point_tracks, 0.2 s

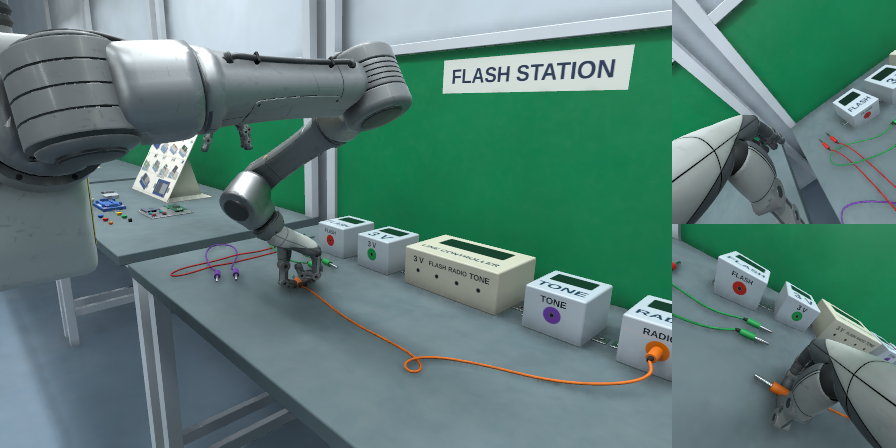R -78 132 981, -1 95 31, 94 -9 32, 1, tips 18 38 122, 19 64 123, 7 47 80, -11 43 71. L -288 -207 1222, 0 97 25, -76 16 -63, 104, tips 9 10 133, 25 -112 135, 7 -113 135, -11 -113 131. Base. Camera 376, 0 -97 -25
0: (297.7, 231.6, 0.945)
1: (293.5, 285.6, 0.978)
2: (303.1, 284.3, 0.985)
3: (0.018, 0.038, 0.122)
4: (0.019, 0.064, 0.123)
5: (0.007, 0.047, 0.080)
6: (-0.011, 0.043, 0.071)
10: (223.9, 98.2, 1.192)
11: (204.8, 146.4, 1.183)
12: (247.0, 143.9, 1.261)
13: (0.009, 0.010, 0.133)
14: (0.025, -0.112, 0.135)
15: (0.007, -0.113, 0.135)
16: (-0.011, -0.113, 0.131)
base: (0.000, 0.000, 0.000)

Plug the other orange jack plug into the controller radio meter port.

0: (297.4, 232.7, 0.945)
1: (293.1, 286.7, 0.978)
2: (302.4, 285.4, 0.984)
3: (0.022, 0.073, 0.102)
4: (0.026, 0.033, 0.100)
5: (0.007, 0.047, 0.077)
6: (-0.011, 0.043, 0.068)
10: (224.0, 98.3, 1.192)
11: (204.8, 146.4, 1.183)
12: (247.1, 143.9, 1.261)
